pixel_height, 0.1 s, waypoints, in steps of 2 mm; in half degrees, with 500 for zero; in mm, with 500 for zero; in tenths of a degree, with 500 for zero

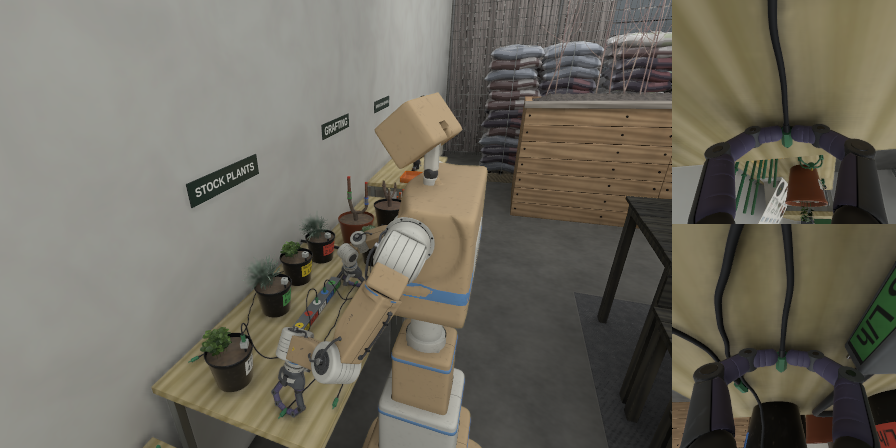R 35 983 1452, 11 92 37, -91 -5 42, 7, tips 0 -14 129, 0 10 130. L -207 983 799, -26 93 -27, 80 5 -59, 7, tips 0 15 129, 0 -9 130. Base. Camera 983, -2 42 91, 100 5 0

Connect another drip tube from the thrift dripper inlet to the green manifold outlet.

R354285000500501501493t500508497i500488492 L284411000501500501493t500493497i500511494 B500501500
